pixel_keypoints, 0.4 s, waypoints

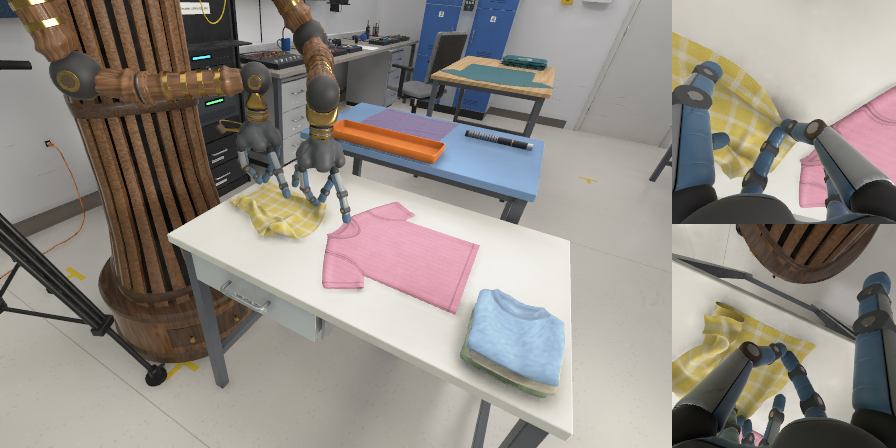R -224 -139 1034, -7 82 57, 76 -33 56, 0, tips 0 -8 178, 133 0 168, -1 8 179, -137 0 165. L -48 -70 953, -6 82 57, 76 -33 56, 0, tips 0 7 179, 116 0 177, 0 -10 179, -116 0 177. Base. Camera 1231, 6 -82 -57

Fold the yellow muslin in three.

R423374500420432495431428505t500485501i510500493m500516501r495500495 L484402500t500473481i500500500m500539470r500500500 B500500500
